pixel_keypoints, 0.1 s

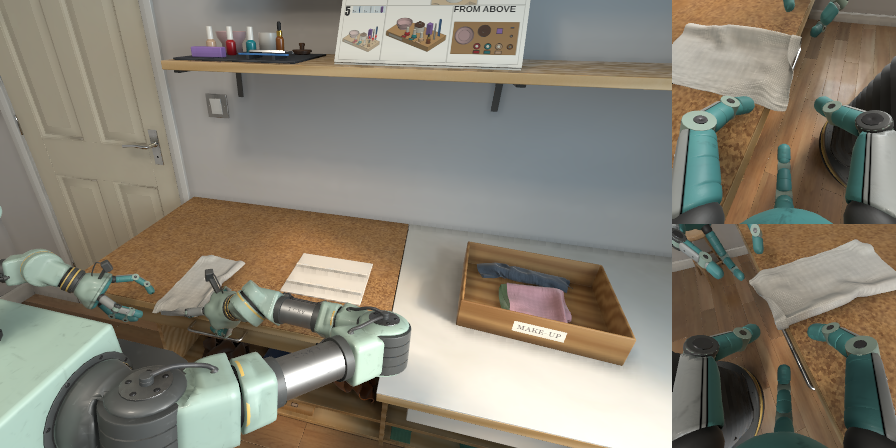R -324 225 931, -65 26 71, 75 13 65, 62, tips 0 -39 146, 34 19 147, -34 19 146. L -512 216 967, 79 48 38, 35 14 -92, 76, tips 0 47 146, 40 -23 146, -40 -23 147. Base. Camera 666, 1 -88 -47

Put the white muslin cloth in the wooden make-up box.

R392625500354633497387631503t500500500i500500500m500500500 L260594507305631503309613509t500501500i500500500m500500500 B500500500
